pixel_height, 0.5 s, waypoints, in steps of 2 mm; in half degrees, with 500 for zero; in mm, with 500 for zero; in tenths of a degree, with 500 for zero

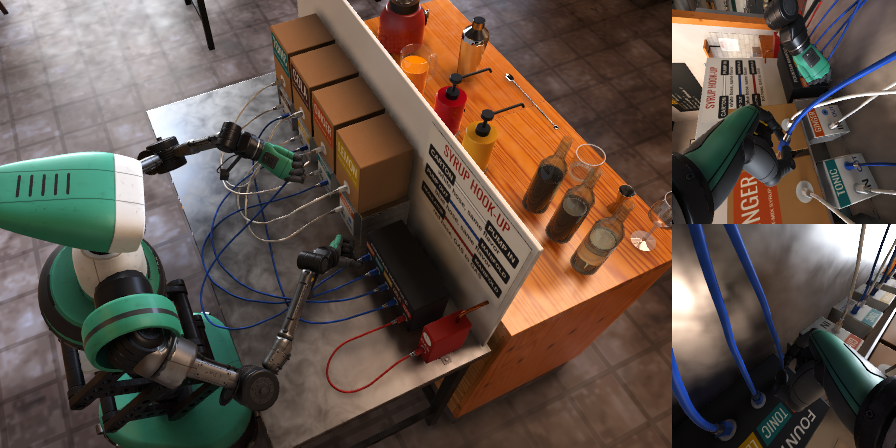R 65 1342 777, 88 47 11, -35 48 81, 2, tips 19 33 107, 19 55 109, 7 45 62, -10 42 56, -22 42 51. L -102 1157 951, 59 67 45, -64 5 77, 3, tips 19 -35 107, 18 -59 107, 7 -46 62, -10 -43 56, -22 -42 51. Base. Camera 2192, 0 83 56, 100 0 0

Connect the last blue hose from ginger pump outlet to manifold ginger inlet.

R358256434500500500513t498493500i499514499m500498510r500498506l500498504 L304170508481487515497t500489494i501509495m500500500r500500500l500500500 B500500500
